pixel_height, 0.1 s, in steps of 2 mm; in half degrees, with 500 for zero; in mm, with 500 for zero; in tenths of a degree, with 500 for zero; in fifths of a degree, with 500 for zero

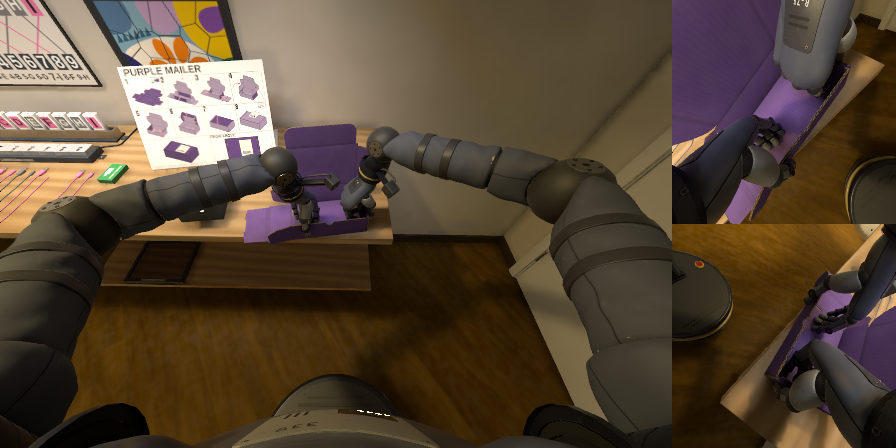R 79 532 438, 37 93 5, -92 38 -12, 0, tips 16 38 122, 16 61 122, 6 43 72, -10 41 64, -21 39 58. L -74 527 395, -1 92 -39, -22 -38 -90, 41, tips 18 -36 123, 22 -98 124, 3 -86 126, -13 -85 122, -28 -87 109. Base. Head 0 52. Camera 1362, 0 79 62, 100 0 0

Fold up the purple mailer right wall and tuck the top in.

R363218412500500500500t503528487i503483494m500500497r500500497l501500497 L306234410494501502501t500500500i502497500m501500500r500500500l500501500 B500500500 E499500
